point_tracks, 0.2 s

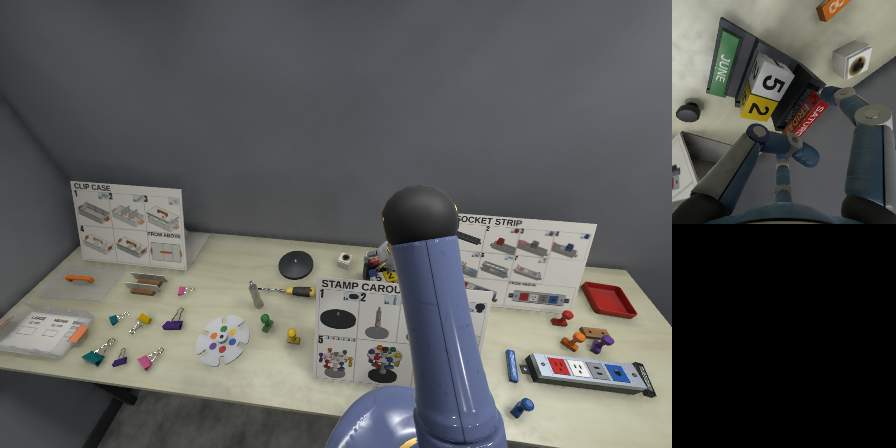R 159 138 897, -8 46 89, -23 -87 43, 75, tips 0 28 103, 48 26 147, -48 25 147. Base. Camera 820, 0 -73 -68
0: (392.9, 251.7, 0.791)
1: (387.7, 278.8, 0.877)
2: (378.9, 251.6, 0.918)
3: (0.000, 0.028, 0.103)
4: (0.048, 0.026, 0.147)
5: (-0.048, 0.025, 0.147)
base: (0.000, 0.000, 0.000)

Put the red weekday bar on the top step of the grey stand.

0: (390.8, 250.1, 0.795)
1: (386.6, 276.1, 0.881)
2: (378.7, 253.8, 0.918)
3: (0.000, 0.028, 0.102)
4: (0.040, 0.023, 0.147)
5: (-0.039, 0.024, 0.147)
